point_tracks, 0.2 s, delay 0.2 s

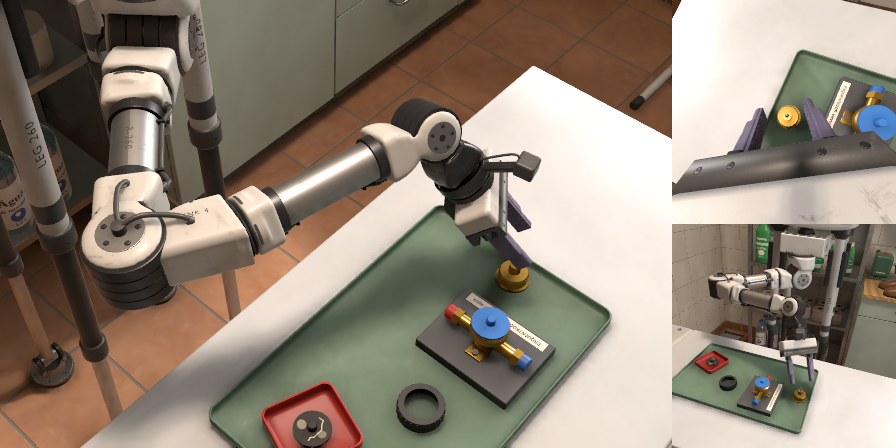R 237 22 1196, 60 58 55, -13 75 -65, 52. Camera 1010, 1 -65 -76
0: (470.9, 183.6, 1.129)
1: (519.3, 218.9, 1.219)
2: (519.2, 261.7, 1.172)

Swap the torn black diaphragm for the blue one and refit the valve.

0: (470.4, 187.2, 1.135)
1: (518.6, 221.4, 1.225)
2: (518.9, 264.3, 1.179)
